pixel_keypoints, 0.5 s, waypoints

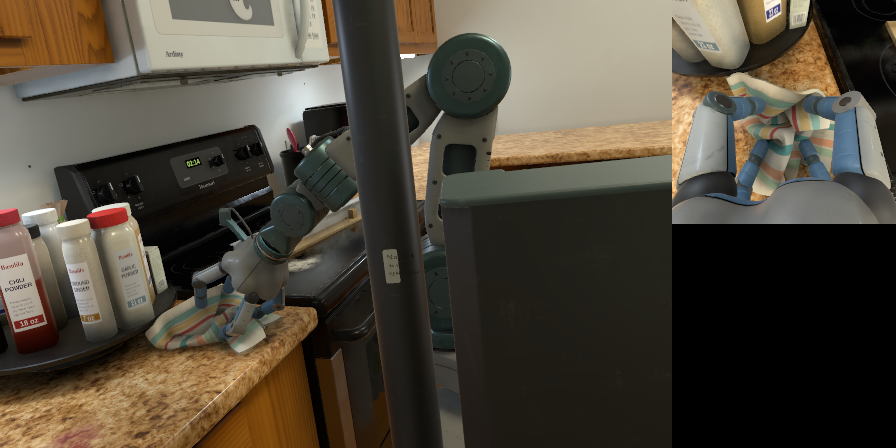R -183 142 930, -51 64 57, 85 31 41, 71, tips 0 -45 158, 46 0 157, 0 45 157, -45 0 157. Base. Camera 1297, -14 -96 -24

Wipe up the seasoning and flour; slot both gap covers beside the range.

R423565503375619509410634497t500512498i486500498m500487498r514500498 B500500500
